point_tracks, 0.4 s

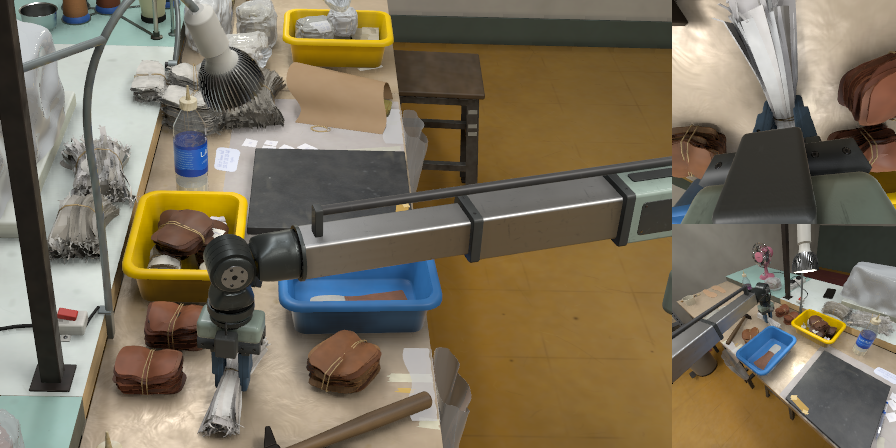R -159 239 1708, -3 83 55, -99 -10 10, 28. Camera 1158, 3 -84 -55
0: (230.1, 316.3, 1.642)
1: (247.0, 379.3, 1.705)
2: (216.5, 375.7, 1.710)

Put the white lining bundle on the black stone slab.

0: (229.7, 282.4, 1.609)
1: (243.6, 347.6, 1.673)
2: (219.0, 344.8, 1.676)
